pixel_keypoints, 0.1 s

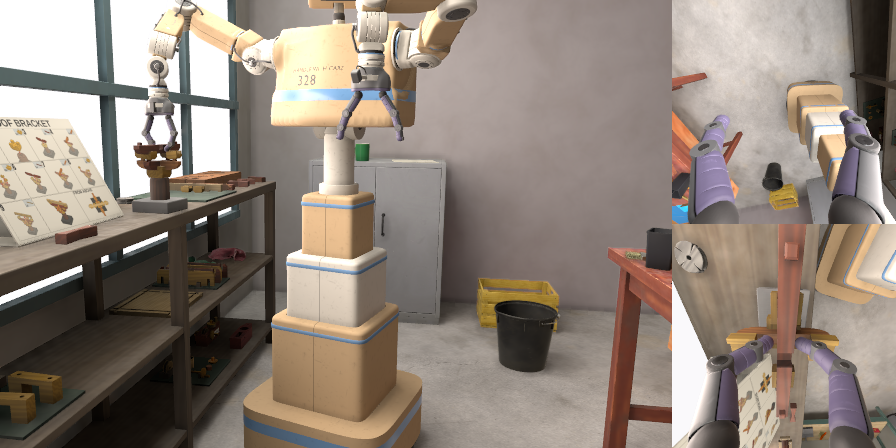R -539 -237 1727, 0 99 13, 97 3 -23, 24, tips 0 -20 146, 0 21 147. L 77 -206 1289, -1 99 17, -90 -9 43, 126, tips 0 75 146, 0 -74 147. Base. Camera 1078, 1 -99 -17

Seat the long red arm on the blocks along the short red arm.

R323316498317376498333376497t500499500i500500500 L534285500504364500562366500 B500500500
